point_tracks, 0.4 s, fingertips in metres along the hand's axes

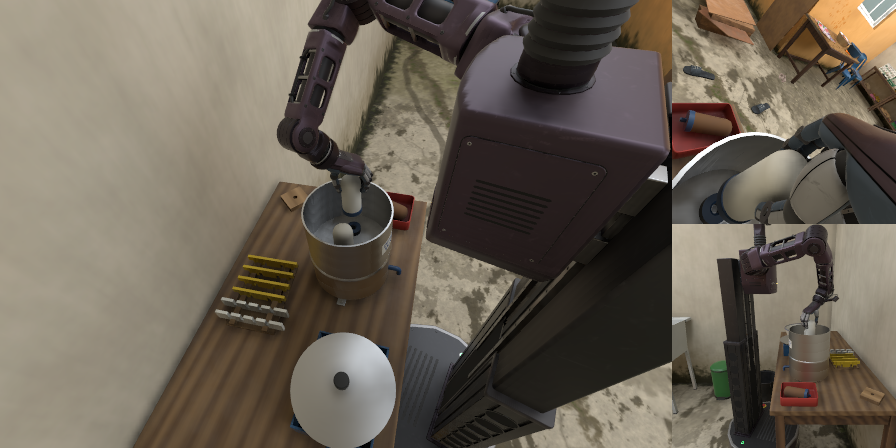R 33 -90 744, 9 64 76, 95 -29 13, 41, tips 13 14 105, 18 68 106, 4 68 106, -10 61 102, -23 62 91. Base. Camera 810, -8 -63 -77
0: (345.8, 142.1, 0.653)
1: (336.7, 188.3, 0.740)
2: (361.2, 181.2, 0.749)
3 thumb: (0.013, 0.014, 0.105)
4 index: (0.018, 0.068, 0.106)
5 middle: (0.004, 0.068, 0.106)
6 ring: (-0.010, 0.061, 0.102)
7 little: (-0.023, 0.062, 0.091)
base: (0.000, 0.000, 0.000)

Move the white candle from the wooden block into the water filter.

0: (347.0, 160.3, 0.688)
1: (343.5, 204.0, 0.770)
2: (355.5, 193.1, 0.790)
3 thumb: (0.014, 0.036, 0.100)
4 index: (0.017, 0.055, 0.104)
5 middle: (0.004, 0.057, 0.104)
